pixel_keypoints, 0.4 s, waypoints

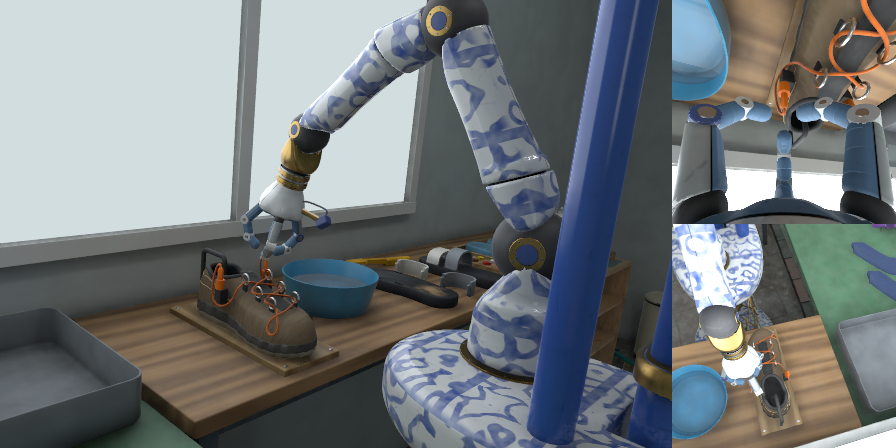R -139 57 1102, -36 88 31, -77 -10 -62, 31, tips 0 -24 133, 20 12 133, -20 12 132. Base. Camera 431, 9 -97 -20

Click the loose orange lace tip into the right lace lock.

R456418483449506488420501480t500494500i506504500m494504500 B500500500
